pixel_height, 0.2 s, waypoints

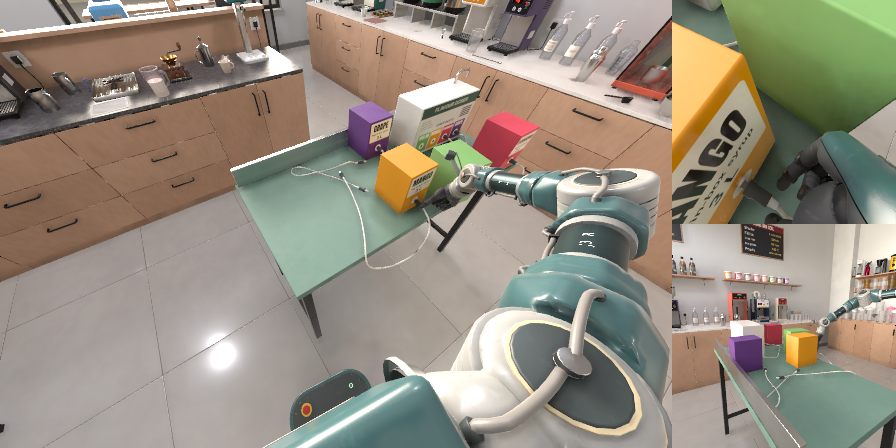R 334 627 568, -64 77 1, 62 51 59, 13, tips 14 28 124, 16 67 127, 6 44 74, -10 40 66, -21 39 59. Base. Camera 686, 0 80 61, 100 0 0

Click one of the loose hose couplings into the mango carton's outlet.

R423205054501504500499t500501500i500500500m500500500r500500500l500500500
